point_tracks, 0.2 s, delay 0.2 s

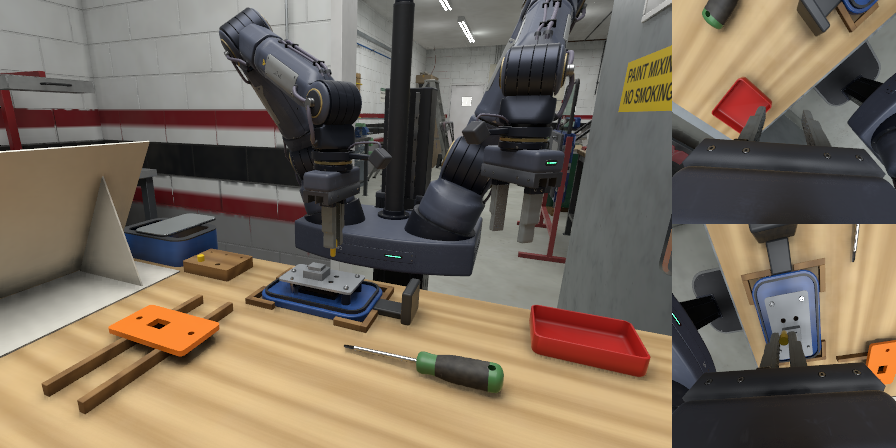R -5 26 655, 0 96 28, -49 24 -84, 12. L 267 7 580, 0 96 28, -28 -27 92, 52. Base. Camera 1198, 1 -96 -28
0: (332.2, 168.7, 0.622)
1: (336.6, 235.7, 0.669)
2: (327.4, 240.8, 0.642)
10: (520.8, 147.7, 0.546)
11: (494.1, 221.2, 0.613)
12: (527.2, 234.5, 0.546)
base: (0.000, 0.000, 0.000)

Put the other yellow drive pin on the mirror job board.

0: (282.7, 160.4, 0.651)
1: (288.7, 226.2, 0.692)
2: (281.0, 228.7, 0.676)
10: (520.5, 147.7, 0.546)
11: (493.9, 221.2, 0.613)
12: (526.9, 234.4, 0.546)
